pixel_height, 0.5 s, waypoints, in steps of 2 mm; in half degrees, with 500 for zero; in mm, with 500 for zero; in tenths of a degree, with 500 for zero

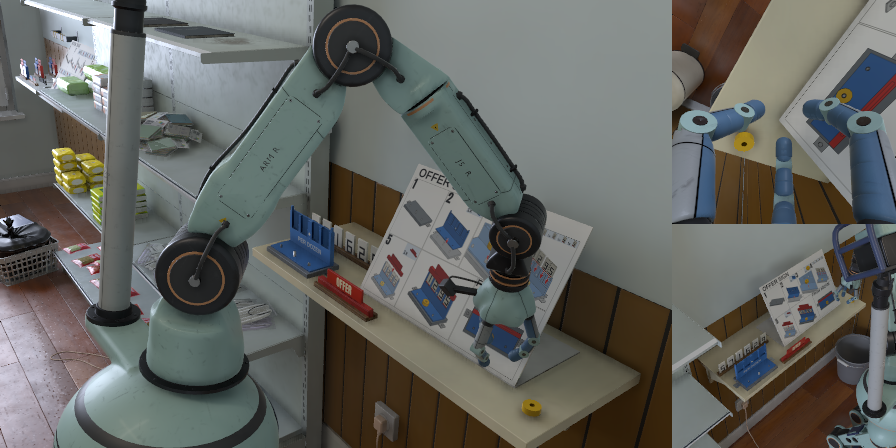R 284 592 904, 4 98 21, 73 -18 67, 42, tips 0 -29 146, 25 15 146, -25 14 147. Base. Camera 1527, 1 38 92, 100 -3 0

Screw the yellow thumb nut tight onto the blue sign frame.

R532388455484500495499t500501500i500500500m500500500 B500500500
